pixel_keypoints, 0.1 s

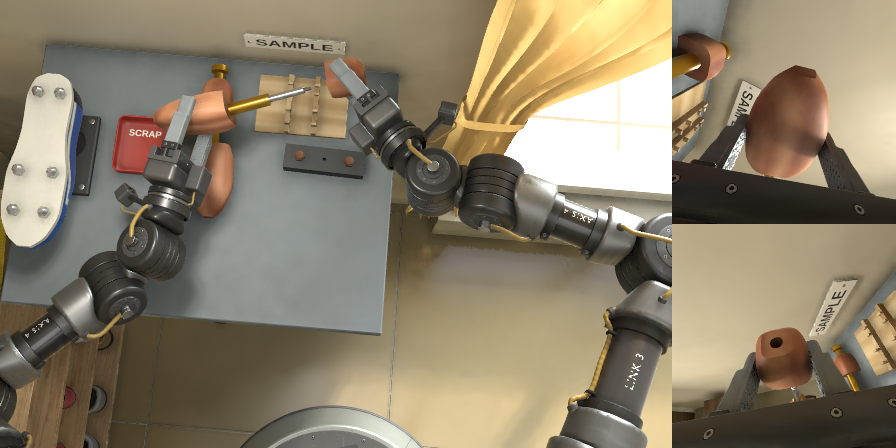R 11 -206 1168, -56 -73 39, 22 32 92, 49. L -202 -156 1201, 26 -93 26, -22 -32 -92, 70. Base. Camera 1286, 1 -23 -97

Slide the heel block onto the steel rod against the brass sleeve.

R550367502492271506501301498 L336452500351321503372357496 B500500500
